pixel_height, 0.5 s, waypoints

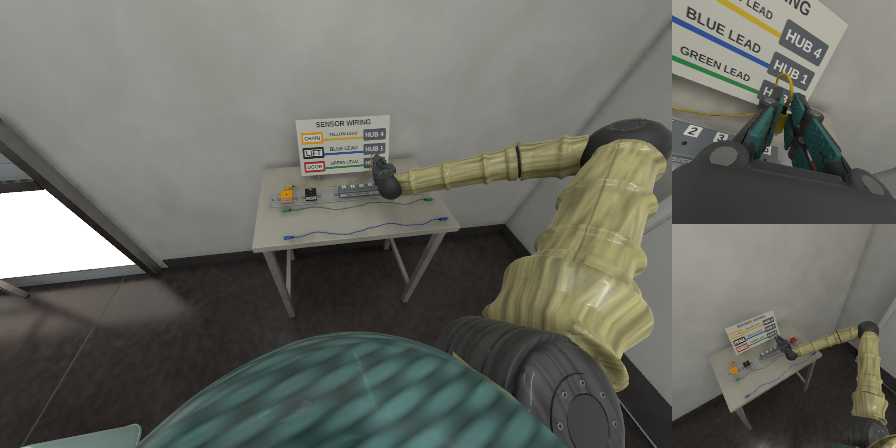R 178 522 811, -1 27 96, 98 -19 6, 12. Base. Camera 670, 0 74 68, 100 0 0

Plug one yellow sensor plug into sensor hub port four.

R372173117527492523488 B500500500
